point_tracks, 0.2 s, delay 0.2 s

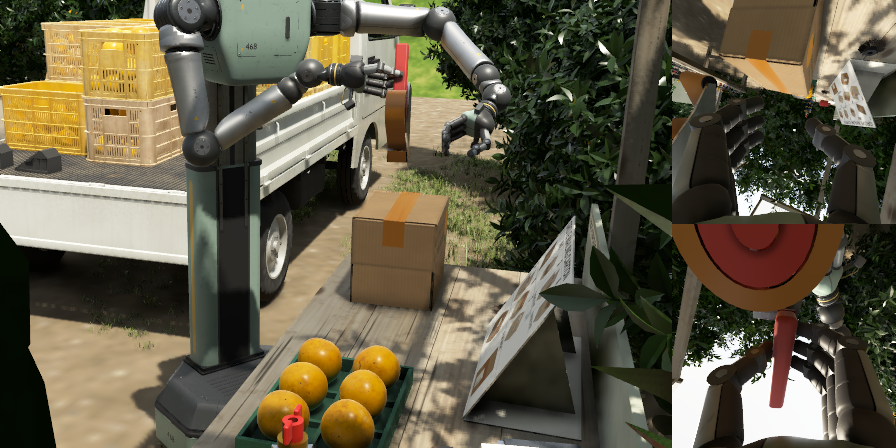R 160 -379 2036, 97 9 -20, 16 33 93, 18, tips 0 -19 145, 23 19 145, 0 16 146, -23 12 146. L 315 -194 2007, -52 64 -56, 85 32 -42, 48, tips 0 35 145, 23 -31 147, 0 -31 146, -23 -32 147. Base. Camera 683, 3 -96 -28
0: (351.2, 74.5, 2.061)
1: (395.9, 73.3, 2.019)
2: (397.2, 80.6, 2.054)
3: (0.000, -0.019, 0.145)
4: (0.023, 0.019, 0.145)
5: (0.000, 0.016, 0.146)
6: (-0.023, 0.012, 0.146)
10: (478.1, 120.5, 2.074)
11: (470.6, 151.0, 1.992)
12: (446.2, 143.5, 2.021)
13: (0.000, 0.035, 0.145)
14: (0.023, -0.031, 0.147)
15: (0.000, -0.031, 0.146)
16: (-0.023, -0.032, 0.147)
base: (0.000, 0.000, 0.000)

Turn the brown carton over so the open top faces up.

0: (351.2, 74.2, 2.061)
1: (396.1, 74.3, 2.026)
2: (396.9, 78.8, 2.047)
3: (0.000, 0.003, 0.136)
4: (0.023, -0.007, 0.133)
5: (0.000, 0.009, 0.144)
6: (-0.023, 0.006, 0.144)
10: (478.1, 120.4, 2.075)
11: (471.0, 151.0, 1.993)
12: (445.9, 143.3, 2.022)
14: (0.023, -0.032, 0.147)
15: (0.000, -0.032, 0.147)
16: (-0.023, -0.033, 0.146)
base: (0.008, -0.015, 0.012)
